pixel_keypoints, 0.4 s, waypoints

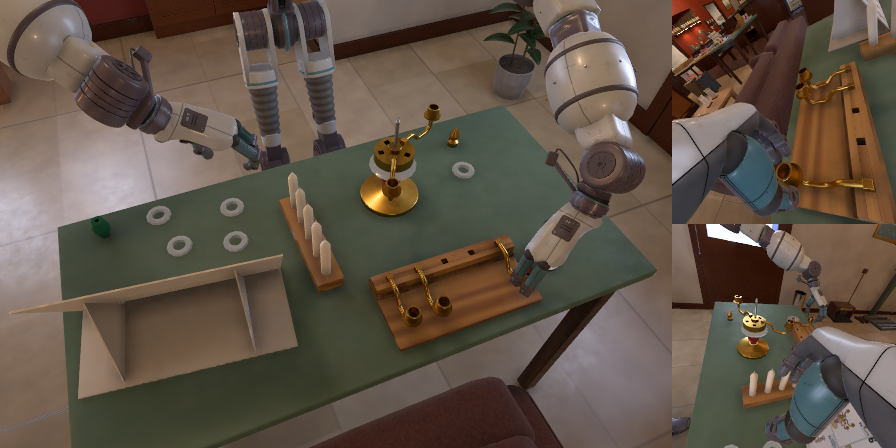R -209 -133 968, 7 33 94, 98 14 -13, 64, tips 22 16 153, 33 100 155, 9 100 154. L 392 97 1007, 0 60 80, 63 -62 46, 45, tips 21 -26 153, 34 -91 155, 9 -90 155. Base. Camera 941, 0 -62 -79

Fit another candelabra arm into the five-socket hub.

R372348500372392500411400501t500500500i500500500 L712520503699557501685586504t500500500i500500500m500500500 B500500500
